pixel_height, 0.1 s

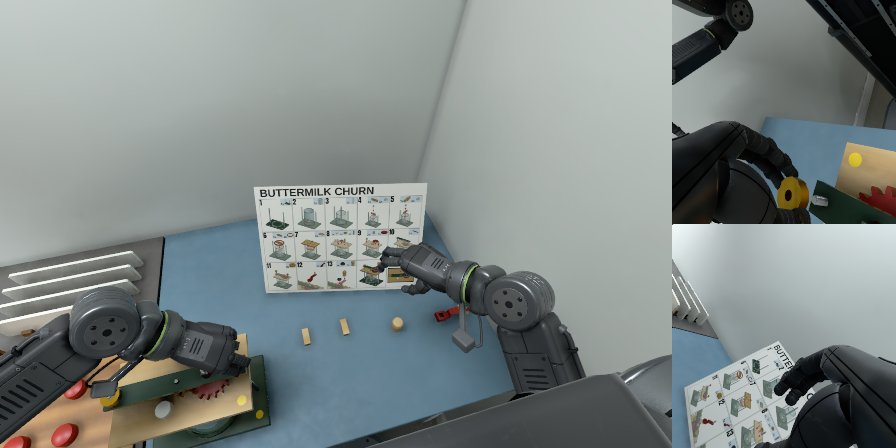R 106 501 274, -32 91 28, -68 -42 59, 42, tips 13 12 105, 20 67 106, 5 66 105, -8 34 55, -18 33 50. L -178 549 147, 7 97 22, -96 1 27, 23, tips 13 -20 105, 20 -56 105, 6 -56 105, -9 -36 47, -18 -35 43. Base. Camera 809, 0 79 62, 100 0 0

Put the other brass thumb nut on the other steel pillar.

R395276308500500500501t500500500i500500500r500500500l499500499 L229360249500500500485t501487497i499505499m500506498r500500500l501501501 B500500500
